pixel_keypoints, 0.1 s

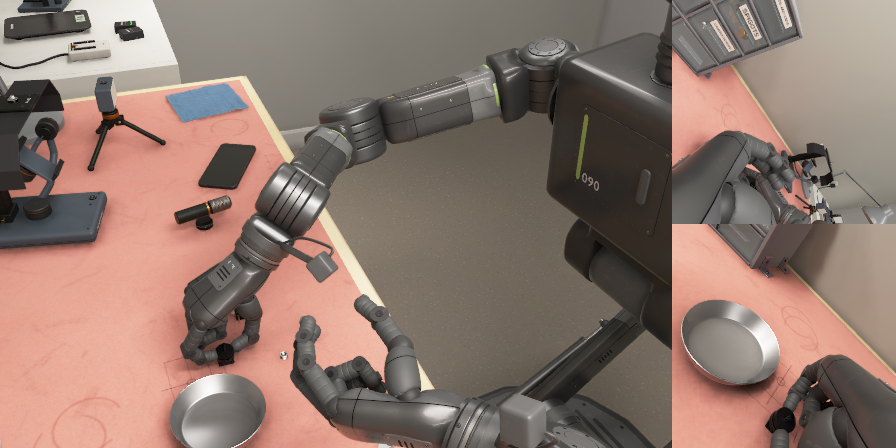R -143 168 812, -6 83 55, -84 26 -48, 8, tips 17 30 107, 18 62 108, 6 44 68, -10 40 60, -21 40 55. L 2 88 574, -35 -72 60, 91 -42 3, 36, tips 15 -21 124, 23 -72 126, 7 -72 125, -10 -40 66, -21 -39 60. Camera 616, 0 -81 -58

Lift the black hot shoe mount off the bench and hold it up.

R384585500394691498380699503t500507497i501491496m500500497r500500497l500500498 L555829500531623500471665500t500500500i500500500m500500500r500500500l500500499
